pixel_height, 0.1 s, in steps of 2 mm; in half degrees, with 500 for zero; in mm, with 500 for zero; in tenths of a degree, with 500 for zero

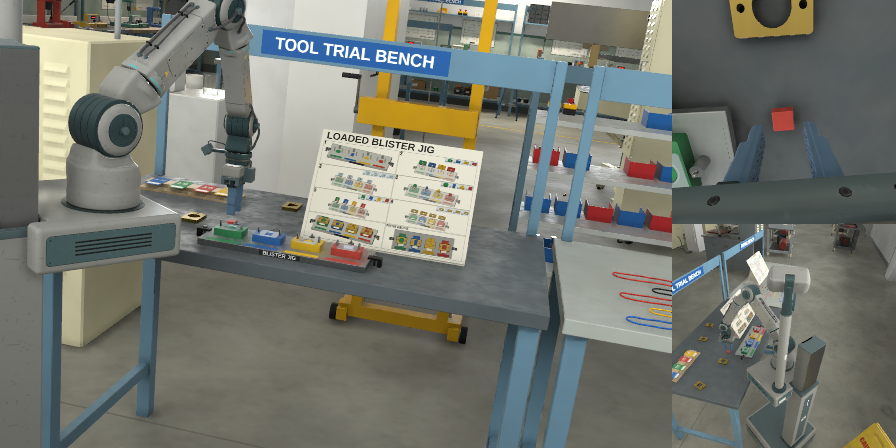R -208 536 2008, 0 100 0, 19 0 98, 36. Base. Camera 1423, 3 26 96, 99 -11 0

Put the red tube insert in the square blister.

R232215434500499500500 B500500500
